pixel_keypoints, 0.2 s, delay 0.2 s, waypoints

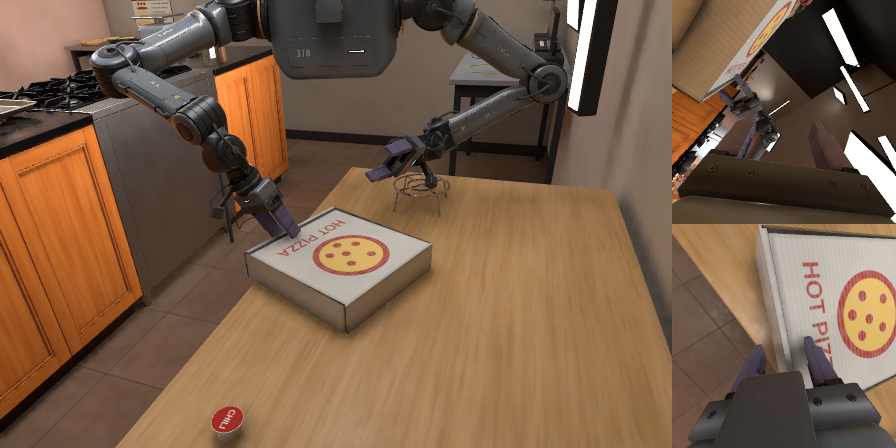R -112 16 1033, 53 74 41, 65 -5 -76, 56. L 103 -136 1076, -63 29 -72, 46 -60 -65, 74. Base. Camera 563, -5 -88 -48

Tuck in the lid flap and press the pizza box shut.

R410415483433482485454479484 L572394500555387500534429500 B500500500
